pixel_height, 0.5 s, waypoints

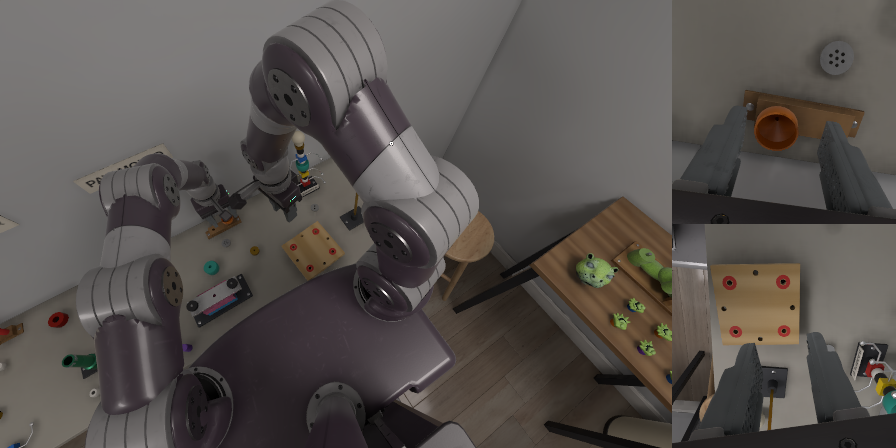R -123 626 345, 0 100 0, -74 0 67, 35. L -349 817 425, 0 100 0, -84 0 -54, 54. Base. Camera 888, 0 90 44, 100 0 0

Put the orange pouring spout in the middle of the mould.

R284209262 L226217042501500500500 B500500500
